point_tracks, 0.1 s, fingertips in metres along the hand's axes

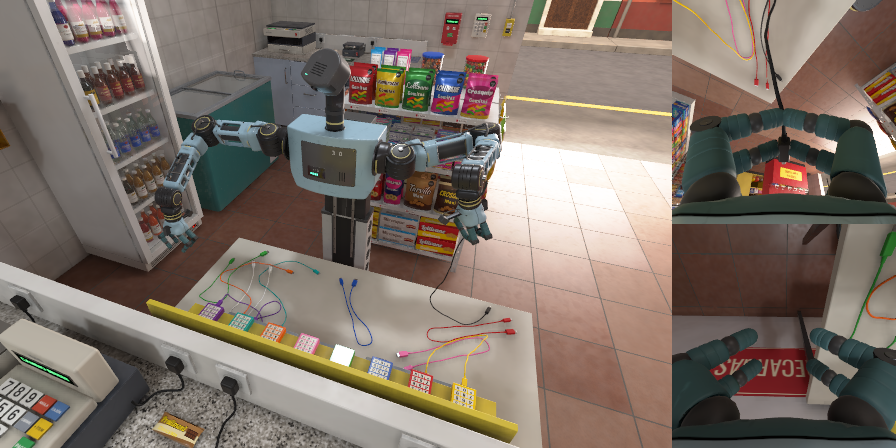R -594 91 1366, -5 83 55, 94 22 -25, 47, tips 19 -32 115, 19 32 115, -19 32 115, -19 -31 115. L 399 41 1048, 29 72 63, -24 -58 78, 0, tips 19 4 107, 19 -5 107, -19 -10 107, -19 11 107. Base. Camera 1013, 0 -80 -61
0: (173.4, 220.6, 1.300)
1: (172.4, 244.8, 1.375)
2: (187.0, 249.0, 1.358)
3 thumb: (0.019, -0.032, 0.115)
4 index: (0.019, 0.032, 0.115)
5 middle: (-0.019, 0.032, 0.115)
6 ring: (-0.019, -0.031, 0.115)
10: (468.8, 206.0, 0.973)
11: (469.2, 234.8, 1.056)
12: (472.8, 238.9, 1.040)
13 thumb: (0.019, 0.004, 0.107)
14 index: (0.019, -0.005, 0.107)
15 middle: (-0.019, -0.010, 0.107)
16 ring: (-0.019, 0.011, 0.107)
base: (0.000, 0.000, 0.000)

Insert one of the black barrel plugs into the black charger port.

0: (173.3, 220.6, 1.300)
1: (172.4, 244.8, 1.375)
2: (186.9, 249.0, 1.358)
5 middle: (-0.019, 0.031, 0.115)
10: (467.0, 183.6, 0.937)
11: (476.6, 217.2, 1.002)
12: (477.3, 221.4, 0.987)
13 thumb: (0.019, -0.010, 0.093)
14 index: (0.019, 0.015, 0.085)
15 middle: (-0.019, 0.011, 0.086)
16 ring: (-0.019, -0.010, 0.086)
